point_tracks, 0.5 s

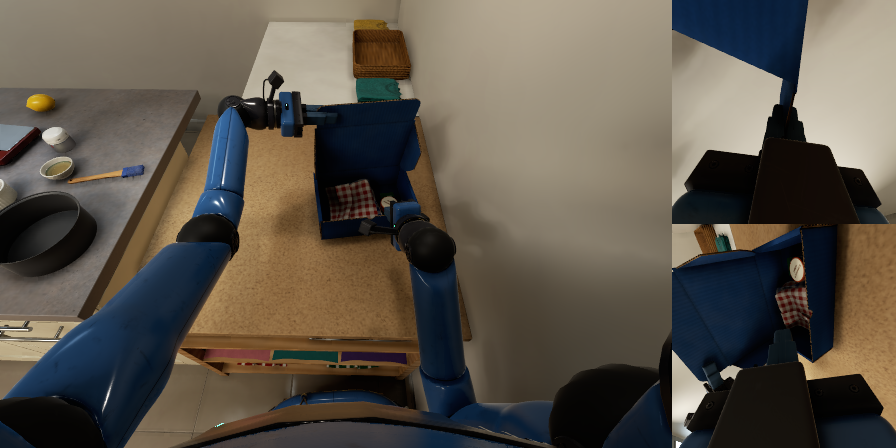R 130 -29 697, -11 -32 94, 8 94 33, 0. L -11 -264 720, 98 -6 21, -13 -93 34, 6. Base. Head -3 54. Camera 752, 0 -58 -81
0: (407.7, 227.7, 0.585)
1: (390.3, 206.4, 0.694)
2: (390.4, 214.5, 0.701)
10: (280.2, 113.4, 0.694)
11: (329.7, 110.0, 0.724)
12: (331.1, 118.8, 0.715)
base: (0.000, 0.000, 0.000)
head: (-0.049, 0.950)

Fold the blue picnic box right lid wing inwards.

0: (407.8, 227.5, 0.585)
1: (390.3, 206.4, 0.695)
2: (390.5, 214.5, 0.701)
10: (281.7, 123.6, 0.688)
11: (331.6, 119.2, 0.715)
12: (332.6, 127.0, 0.712)
